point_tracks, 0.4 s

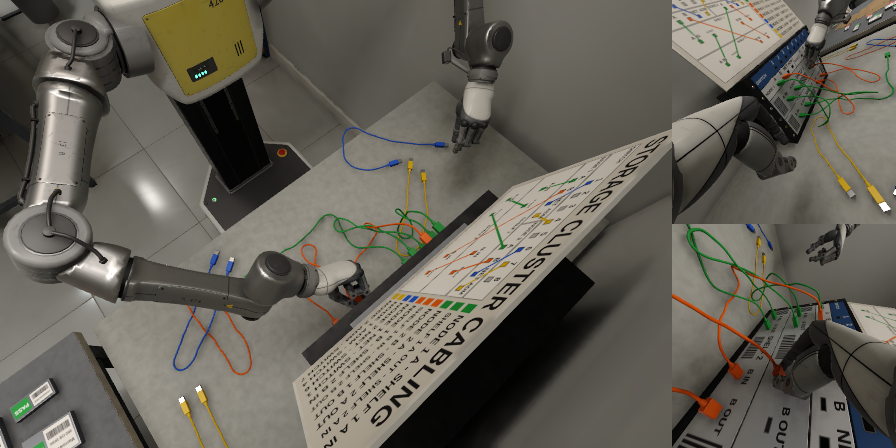R 50 168 779, 47 71 52, 74 -64 19, 3, tips 16 38 134, 17 65 136, 7 48 68, -11 47 60. L 305 -206 889, -6 59 81, 11 -80 59, 11, tips 15 -31 134, 16 -70 135, 7 -47 80, -11 -43 71. Base. Camera 941, -1 -38 -93
0: (331.9, 263.3, 0.716)
1: (353.9, 302.0, 0.777)
2: (361.4, 295.0, 0.781)
3: (0.016, 0.038, 0.134)
4: (0.017, 0.065, 0.136)
5: (0.007, 0.048, 0.068)
6: (-0.011, 0.047, 0.060)
10: (473.2, 100.9, 0.792)
11: (454.5, 137.9, 0.898)
12: (455.6, 146.1, 0.880)
13: (0.015, -0.031, 0.134)
14: (0.016, -0.070, 0.135)
15: (0.007, -0.047, 0.080)
16: (-0.011, -0.043, 0.071)
base: (0.000, 0.000, 0.000)

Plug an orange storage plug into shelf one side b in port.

0: (334.3, 265.1, 0.717)
1: (356.6, 303.4, 0.777)
2: (363.2, 297.3, 0.781)
3: (0.020, 0.073, 0.118)
4: (0.024, 0.028, 0.117)
10: (473.2, 101.2, 0.792)
11: (454.5, 138.1, 0.899)
12: (455.7, 146.4, 0.880)
14: (0.016, -0.070, 0.136)
15: (0.007, -0.047, 0.079)
